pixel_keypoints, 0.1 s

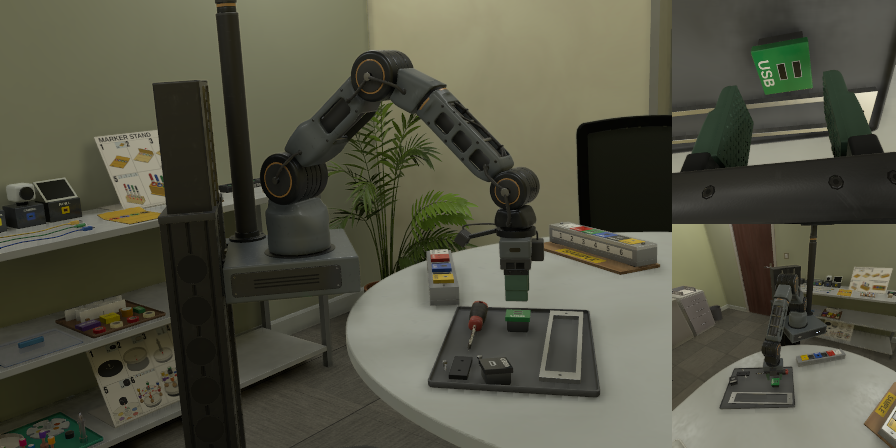R 333 120 1327, 7 98 19, 29 -21 94, 53. Base. Camera 483, -7 -98 -20

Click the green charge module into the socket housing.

R677503501678607501680589501 B500500500
